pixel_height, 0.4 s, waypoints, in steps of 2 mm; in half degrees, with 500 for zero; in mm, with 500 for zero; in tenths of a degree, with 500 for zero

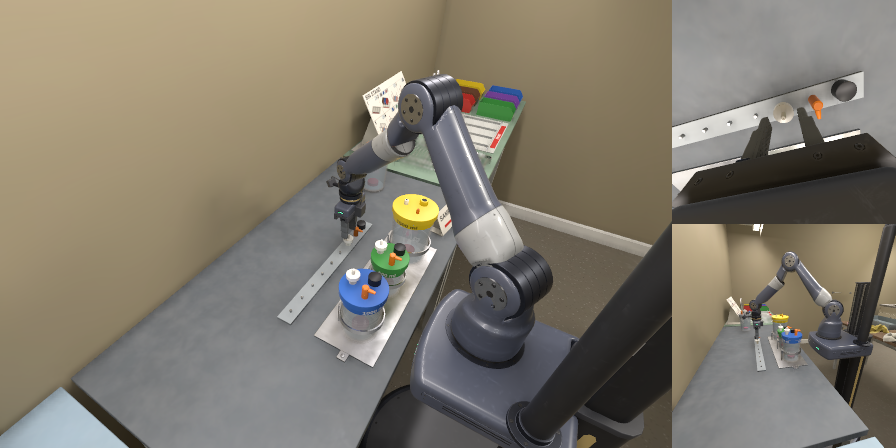R 53 721 857, 0 100 0, 51 0 86, 39. Base. Camera 1636, 1 63 78, 100 -2 0

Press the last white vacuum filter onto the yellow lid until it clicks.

R347237441500500500500 B500500500
